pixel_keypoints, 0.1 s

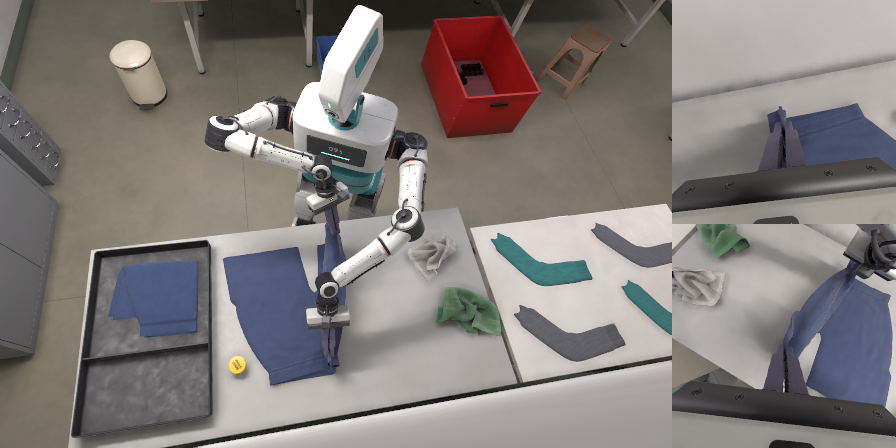R -3 21 1363, 15 73 66, -85 44 -29, 4. L -22 415 1288, 2 91 42, -99 7 -11, 6. Base. Camera 1429, 7 -45 -89

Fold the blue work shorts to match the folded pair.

R496469500504506499500510501 L499646501495692500506689501 B500500479
